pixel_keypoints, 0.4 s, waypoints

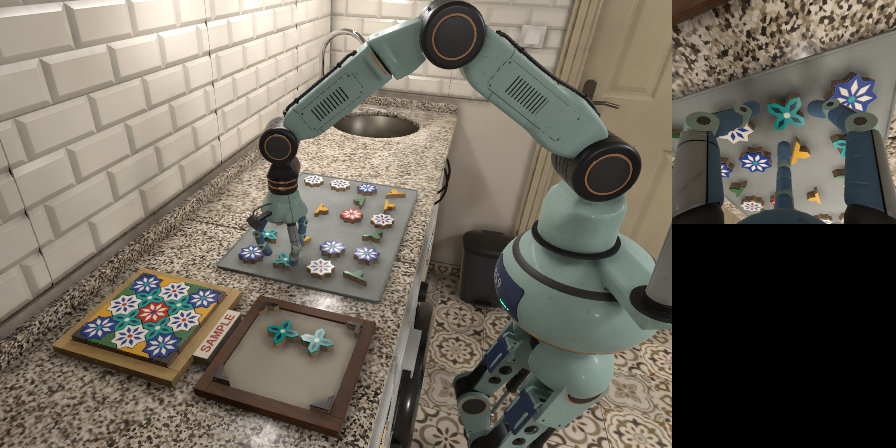R -108 58 980, -1 86 51, -44 -46 77, 62, tips 0 -39 146, 34 20 147, -34 20 146. Base. Camera 596, 3 -86 -51

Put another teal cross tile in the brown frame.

R447480509458568506443536510t500500500i500500500m500500500 B500500500
